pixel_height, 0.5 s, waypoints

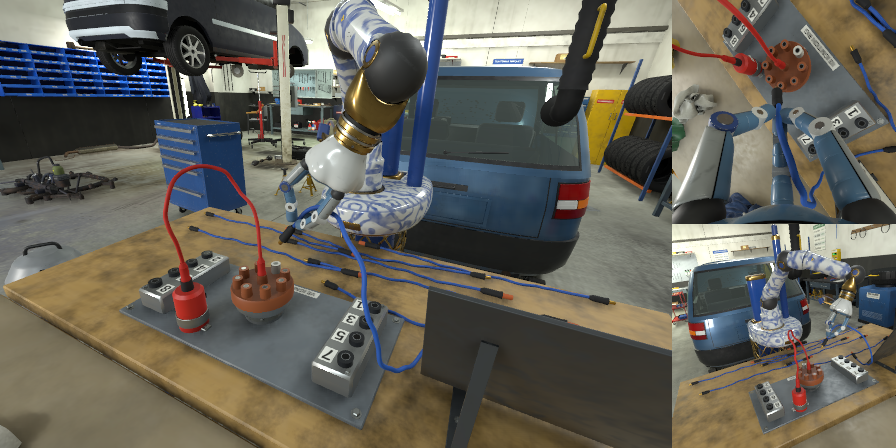R -45 189 449, -45 87 20, 88 47 -9, 4, tips 0 -20 146, 5 -1 147, -5 -3 146. Base. Camera 432, 1 39 92, 100 -3 0

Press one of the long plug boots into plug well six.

R325212223501501500517t500520489i472487477m529489477 B500500500
